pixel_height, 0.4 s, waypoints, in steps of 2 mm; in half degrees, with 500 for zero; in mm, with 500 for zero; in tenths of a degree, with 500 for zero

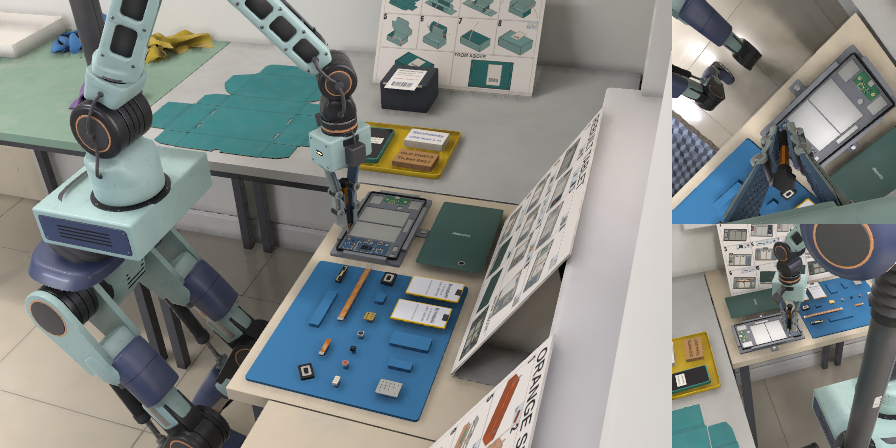R -43 798 1182, -1 100 0, 77 1 63, 11. Base. Camera 1642, -4 57 82, 100 8 0

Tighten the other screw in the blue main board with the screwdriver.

R347216419500600500495 B500500500
